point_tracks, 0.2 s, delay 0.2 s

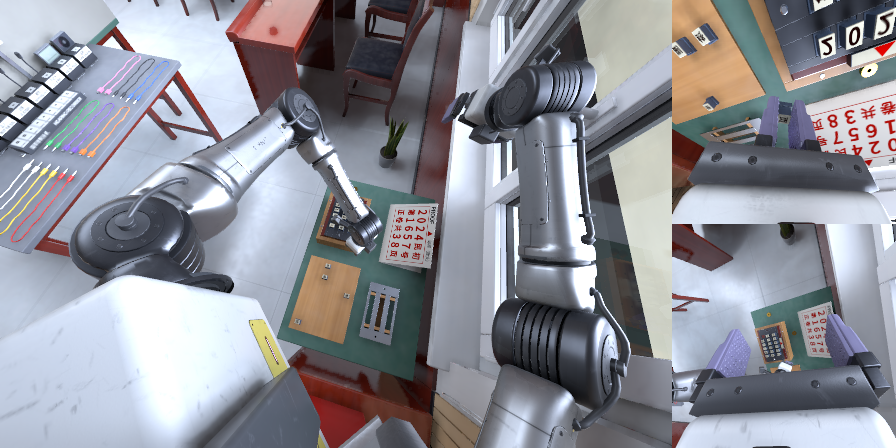R 286 -211 471, 5 -22 97, 91 40 5, 94. L 82 76 783, 1 38 93, 73 -63 25, 16. Base. Head 57 68. Camera 875, 0 -37 -93
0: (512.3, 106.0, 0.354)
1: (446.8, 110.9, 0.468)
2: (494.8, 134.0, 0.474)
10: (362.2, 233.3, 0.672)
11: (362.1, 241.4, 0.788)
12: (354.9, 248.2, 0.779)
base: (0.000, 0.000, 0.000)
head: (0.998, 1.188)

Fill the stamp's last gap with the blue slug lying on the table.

0: (512.6, 105.6, 0.354)
1: (447.0, 110.8, 0.468)
2: (495.1, 133.8, 0.473)
10: (349.7, 197.5, 0.693)
11: (351.4, 213.1, 0.805)
12: (344.0, 214.4, 0.804)
